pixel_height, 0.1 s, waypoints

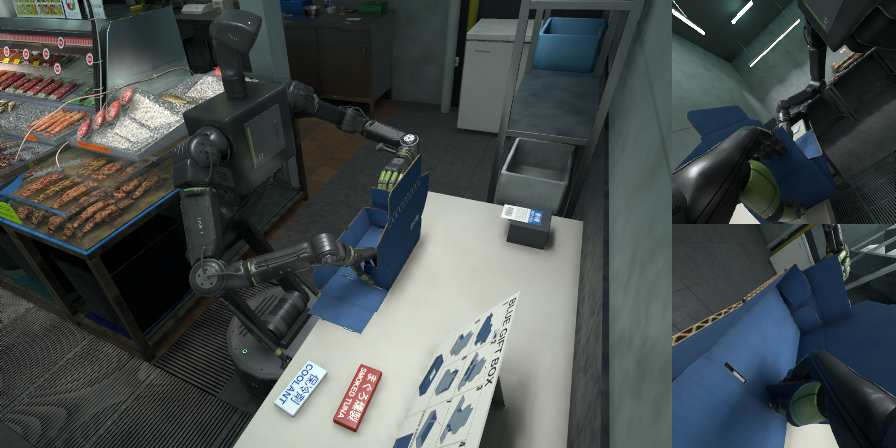R 44 850 857, 40 90 -17, 54 -8 84, 0, tips 15 36 125, 21 49 125, 4 50 124, -12 48 122, -28 49 109. L 108 761 1156, -28 79 -55, 36 62 70, 69, tips 15 -4 124, 21 -87 125, 4 -89 125, -13 -90 121, -28 -92 108. Base. Camera 870, -4 60 80, 100 7 0

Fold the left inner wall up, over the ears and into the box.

R372281006500501502500t503522491i499491496m500499500r500498499l500501501 L378205100500499500489t500488500i500504500m500504500r500503500l500503501 B500500500
